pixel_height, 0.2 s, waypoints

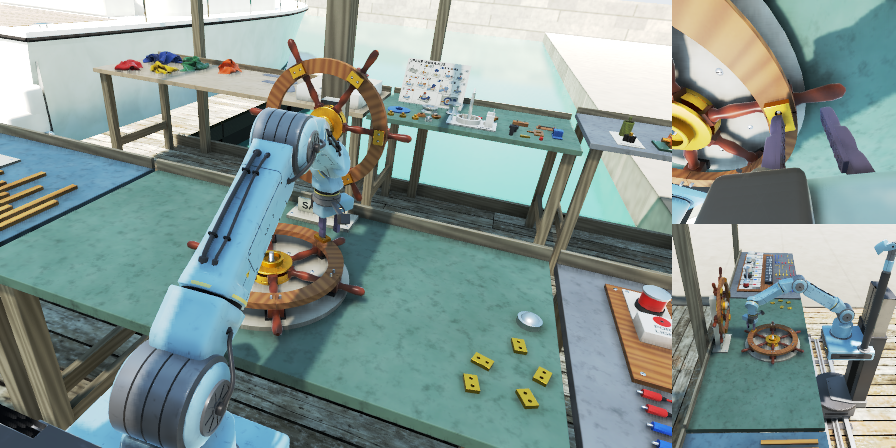R 14 572 1004, 0 100 1, 76 -1 65, 37. Base. Camera 651, 4 48 88, 100 -8 0

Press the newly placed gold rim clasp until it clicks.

R324231079499500500500 B500500500
